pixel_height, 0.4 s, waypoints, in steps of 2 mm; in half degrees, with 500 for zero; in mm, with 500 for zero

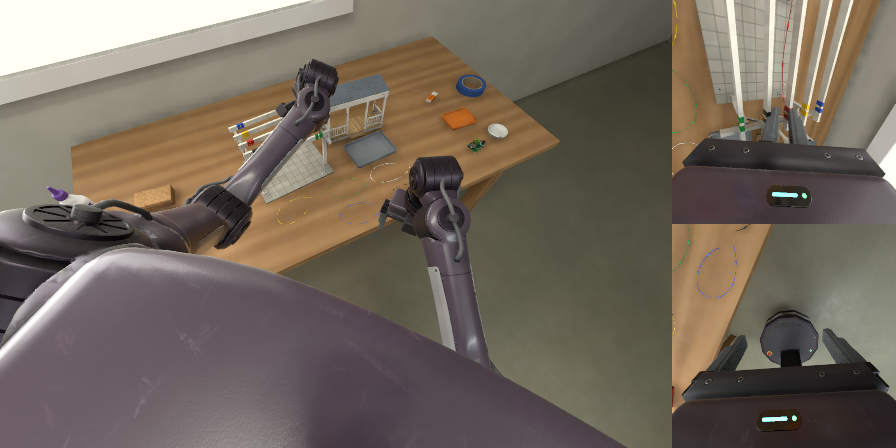R 164 572 285, 0 100 0, 90 0 -44, 110. L -88 549 642, -25 86 44, -45 -51 74, 13. Camera 1537, 0 88 48, 100 0 0

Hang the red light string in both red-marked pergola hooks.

R406233482500500500500 L302112519519511492538
